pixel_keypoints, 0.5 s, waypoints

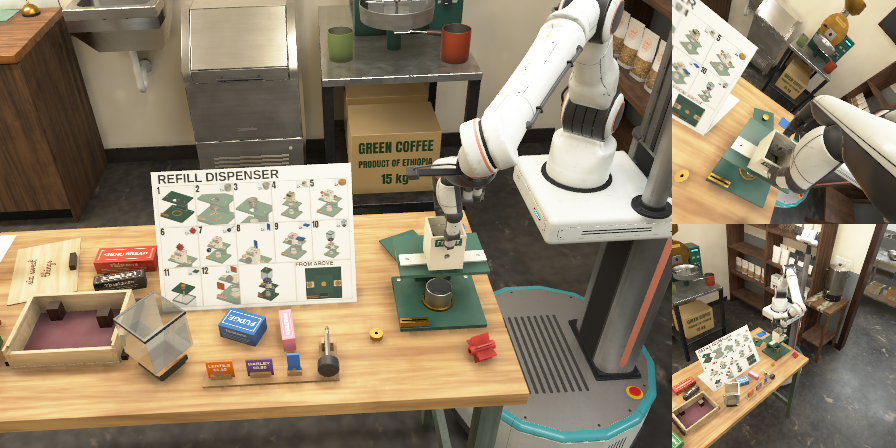R 212 4 1184, 3 80 60, -5 -60 80, 40, tips 21 25 176, 21 108 178, 9 64 89, -14 61 79, -31 59 73. Base. Camera 940, -3 -80 -61

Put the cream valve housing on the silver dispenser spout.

R611427502609515507604494497t501526495i503475495m500500500r500500500l501500500 B500500500
